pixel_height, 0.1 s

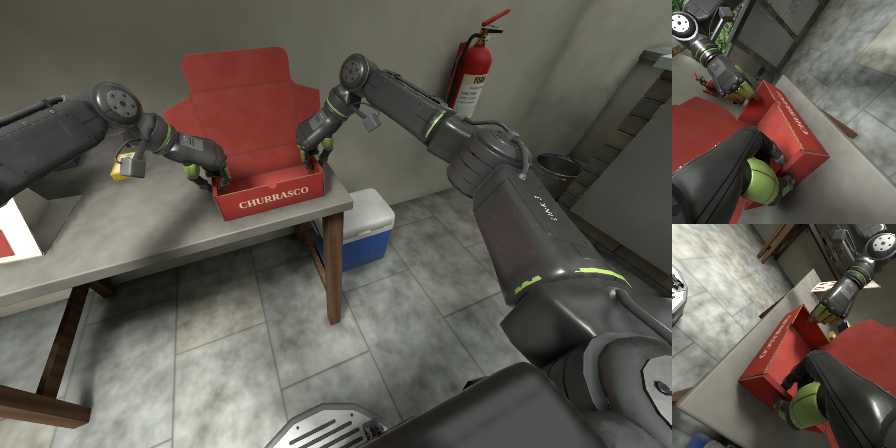R -50 358 555, -4 97 26, -92 6 -38, 0, tips 15 38 123, 16 58 125, 7 45 63, -10 41 56, -22 41 51. L -275 358 463, -16 96 22, -93 -7 -37, 0, tips 16 -38 123, 16 -58 124, 7 -45 63, -10 -42 56, -22 -42 51. Base. Camera 424, 0 72 70, 100 0 0

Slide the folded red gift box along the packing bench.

R320163065500500499500t501509497i502488495m500500500r500502499l500500500 L220185066500500500500t500492497i502510496m500500500r500499499l501501501 B500500500
